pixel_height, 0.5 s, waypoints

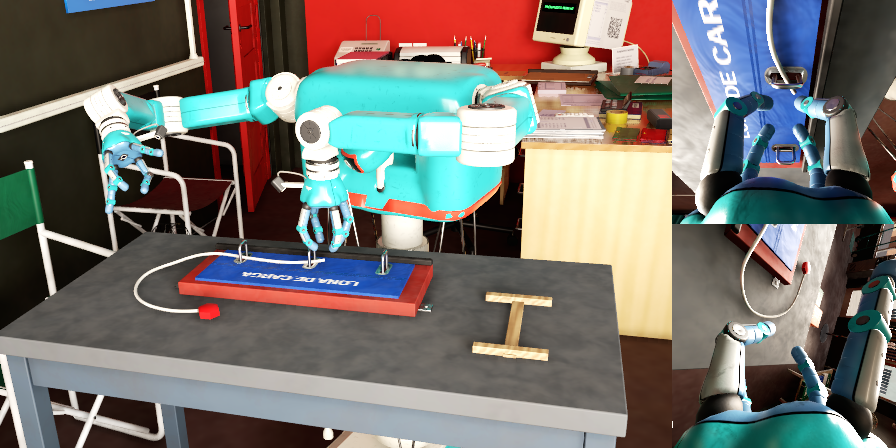R -419 418 1405, 36 64 -68, -61 -39 -69, 30, tips 0 -22 123, 95 0 110, 0 22 123, -91 0 113. L -40 500 1275, 0 100 0, -47 0 88, 36, tips 0 25 123, 25 0 123, 0 -25 123, -25 0 123. Base. Camera 578, -2 34 94, 100 4 0

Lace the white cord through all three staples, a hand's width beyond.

R133186160500500500501t500500500i502500498m500500500r496500496 L326244069500500500499t500500500i500500500m500500500r500500500 B500500500
